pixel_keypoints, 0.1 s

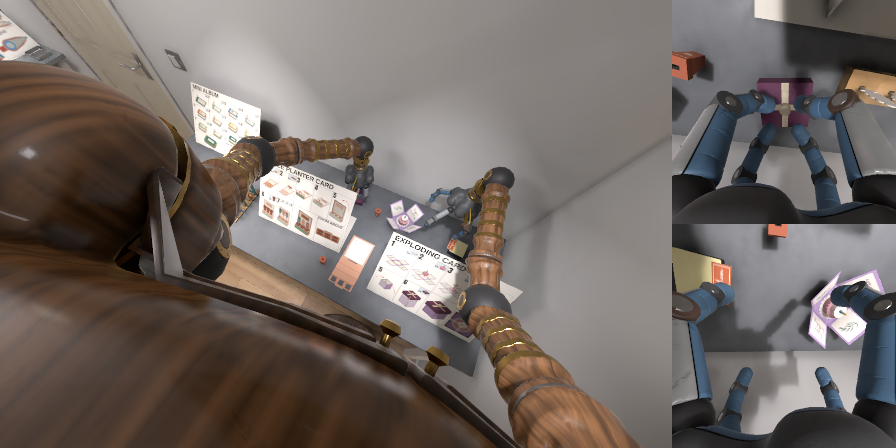R 447 -30 1025, -21 38 90, -43 -86 26, 157, tips 0 -91 179, 87 0 179, 0 85 179, -86 0 179. L 102 -157 1167, 1 44 90, -90 40 -18, 40, tips 0 31 179, 29 0 179, 0 -29 179, -29 0 179. Camera 1025, 0 -45 -89

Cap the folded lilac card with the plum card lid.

R625468500617513502596464498t500508500i489500500m500488500r511500500 L522428512516454511524449509t500494499i495500500m500506499r504500500
